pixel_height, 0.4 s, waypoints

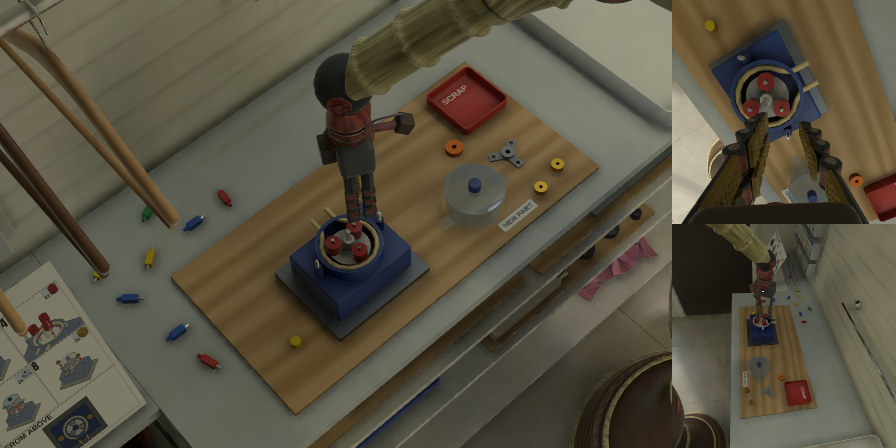R -56 1370 926, 2 100 1, -24 0 97, 35. Camera 1563, -5 84 54, 100 7 0

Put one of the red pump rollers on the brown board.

R329221178499506501499
